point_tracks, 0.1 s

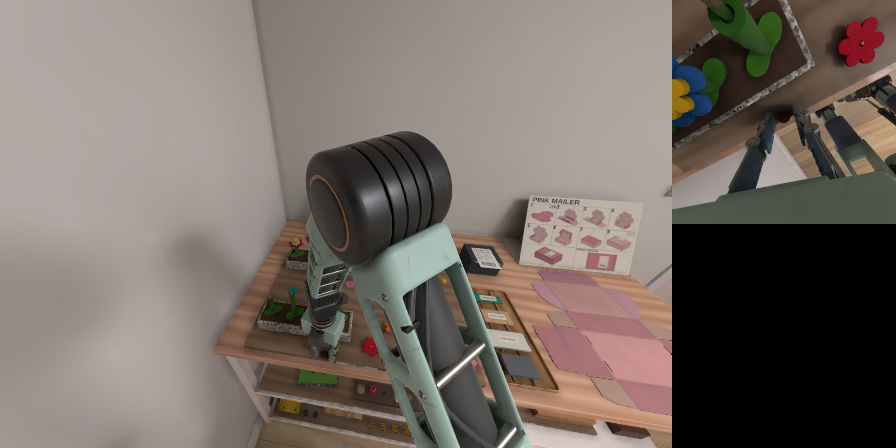R -33 373 653, 0 81 58, 92 24 -33, 32. Base. Camera 720, 0 -82 -58
0: (322.6, 328.8, 0.583)
1: (315.8, 347.2, 0.662)
2: (331.9, 354.7, 0.645)
base: (0.000, 0.000, 0.000)

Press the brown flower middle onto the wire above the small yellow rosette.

0: (322.2, 328.8, 0.583)
1: (318.9, 348.6, 0.658)
2: (328.8, 353.2, 0.648)
